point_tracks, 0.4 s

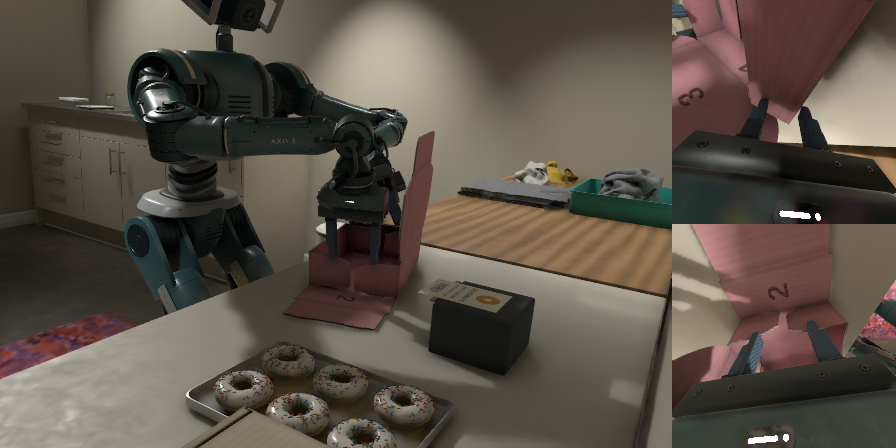R 30 52 961, 1 92 40, -96 -11 26, 62. L 138 -1 1185, 32 84 -44, 20 39 90, 43. Base. Camera 1157, 5 -97 -24
0: (352.6, 187.8, 0.912)
1: (375.4, 255.7, 0.950)
2: (329.6, 249.9, 0.971)
10: (379.3, 177.4, 1.238)
11: (400.8, 228.0, 1.214)
12: (397.9, 216.4, 1.157)
base: (0.000, 0.000, 0.000)

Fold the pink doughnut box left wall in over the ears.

0: (351.9, 194.8, 0.914)
1: (373.1, 262.3, 0.953)
2: (329.6, 256.3, 0.973)
10: (376.1, 177.4, 1.214)
11: (399.5, 228.8, 1.201)
12: (396.1, 220.2, 1.142)
